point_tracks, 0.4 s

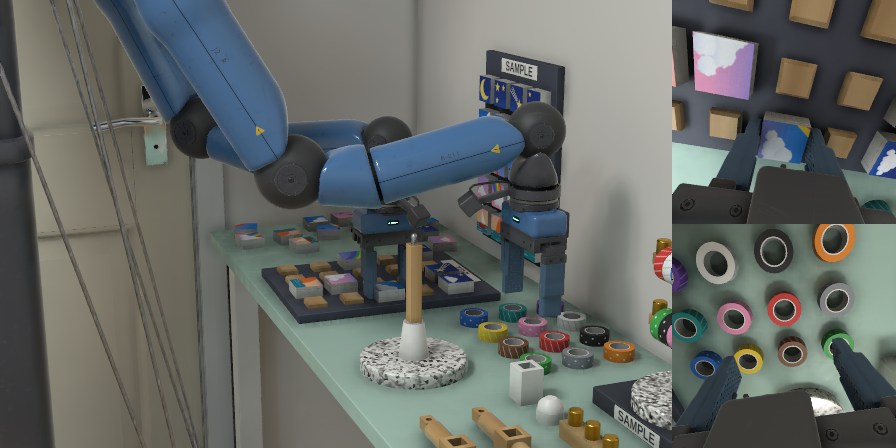R 261 95 1502, 1 96 26, 32 24 -91, 94. L 78 96 1691, 1 97 26, 96 -9 28, 46. Base. Camera 568, -1 -96 -26
0: (532.6, 207.3, 1.470)
1: (510.0, 281.5, 1.554)
2: (550.9, 307.3, 1.450)
10: (386.5, 209.5, 1.660)
11: (407.0, 284.1, 1.701)
12: (365.8, 288.7, 1.682)
base: (0.000, 0.000, 0.000)

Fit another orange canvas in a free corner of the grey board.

0: (532.6, 207.1, 1.470)
1: (509.9, 281.3, 1.554)
2: (550.8, 307.1, 1.450)
10: (386.0, 192.6, 1.655)
11: (406.8, 267.8, 1.696)
12: (365.4, 272.3, 1.677)
